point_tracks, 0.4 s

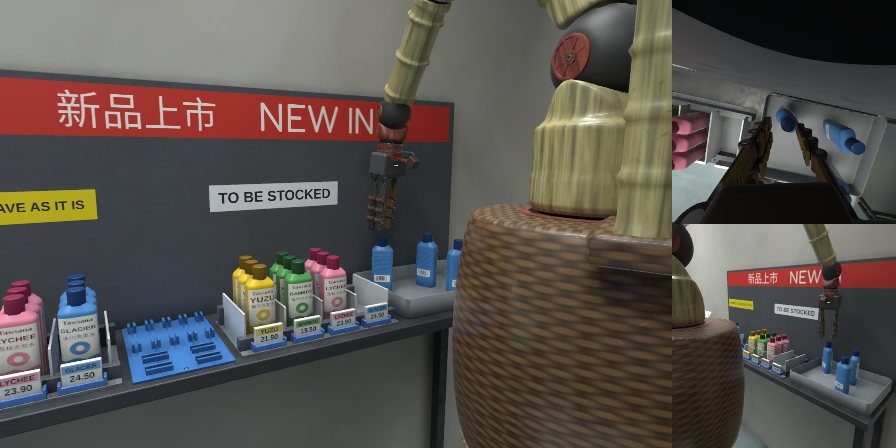R 121 -6 1173, -8 97 23, 72 -10 68, 38. Base. Camera 368, 0 -99 -16
0: (386.1, 175.1, 1.145)
1: (373.7, 221.7, 1.153)
2: (388.3, 219.5, 1.193)
base: (0.000, 0.000, 0.000)

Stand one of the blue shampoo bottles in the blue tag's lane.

0: (386.9, 178.6, 1.150)
1: (374.3, 224.9, 1.161)
2: (389.8, 222.6, 1.198)
